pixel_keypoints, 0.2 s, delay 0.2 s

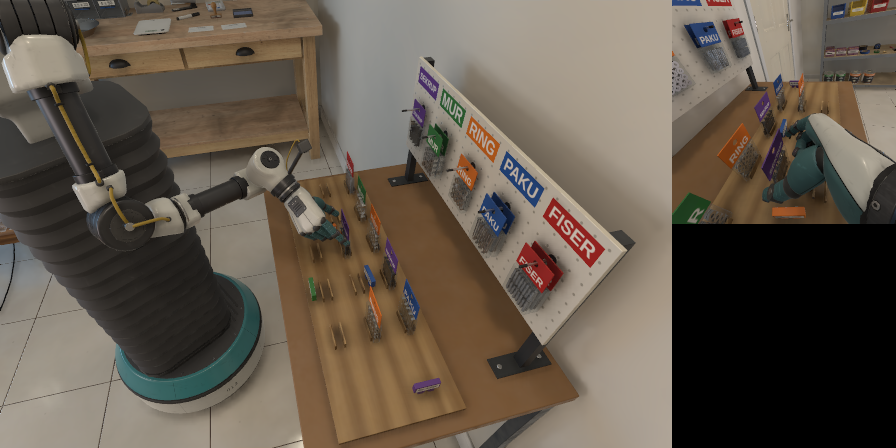R 9 7 865, 69 38 62, 24 69 -68, 60, tips 15 -4 124, 15 97 126, 6 44 74, -10 40 66, -21 39 60. Base. Camera 716, -1 -70 -71

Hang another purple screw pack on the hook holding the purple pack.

R469483520502493520511531516t500500500i500501500m500500500r500500500l500500500 B500500500
